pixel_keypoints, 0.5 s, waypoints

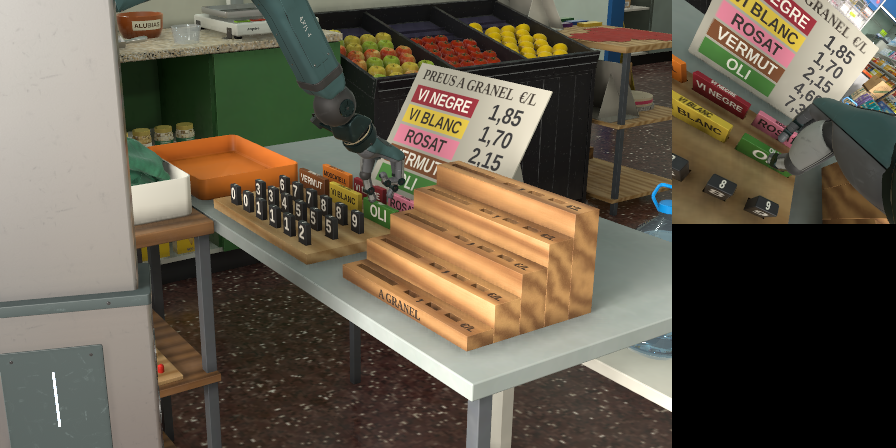R 89 -58 1824, -1 88 47, 89 -20 41, 13, tips 15 27 124, 16 66 125, 6 44 74. Base. Camera 1398, -1 -95 -33

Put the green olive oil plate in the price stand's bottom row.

R546383502538470503550466501t500506500i500494500m500501500 B500500500
